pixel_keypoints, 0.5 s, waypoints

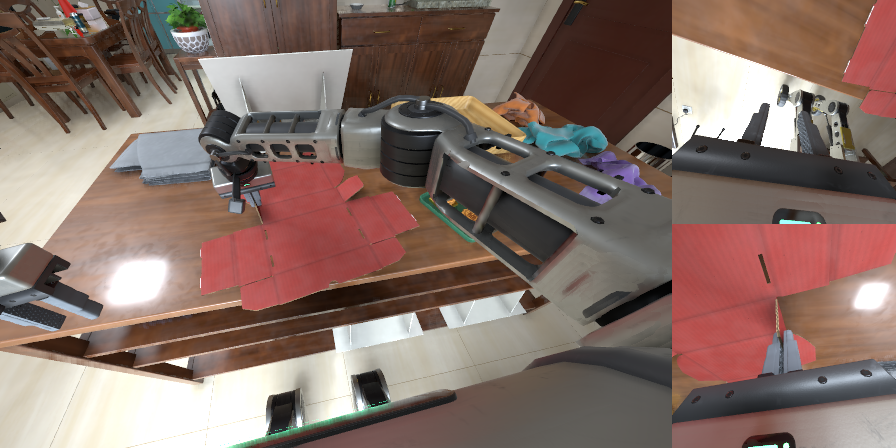R -197 -57 547, -10 39 92, -94 27 -22, 2. L -377 130 319, 10 66 74, 95 -27 12, 40. Base. Head -12 50. Camera 440, 0 -64 -77

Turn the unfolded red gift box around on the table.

R407410537425453529419454535 L132572501259624501213643502 B500500500 E501500
